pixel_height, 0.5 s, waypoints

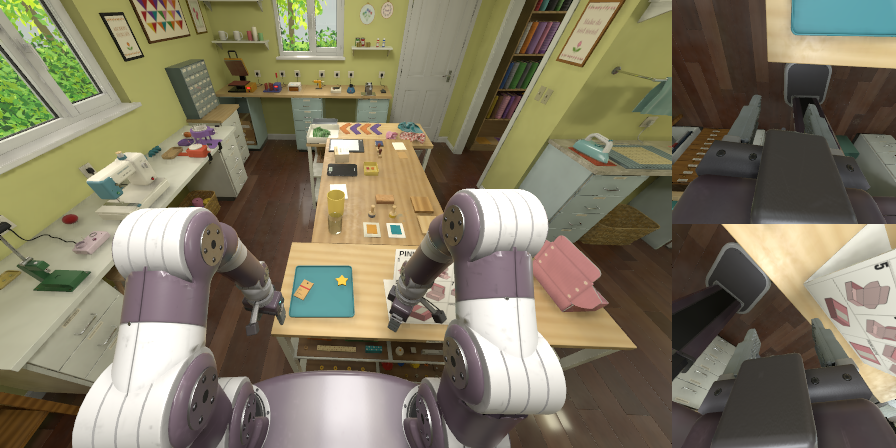R 192 676 296, 0 100 0, 56 0 83, 75. L -197 678 291, 0 100 -1, 99 0 -17, 63. Base. Camera 878, 0 70 72, 100 0 0

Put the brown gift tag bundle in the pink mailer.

R398314202500500500500 L270316202500500500500 B502550499
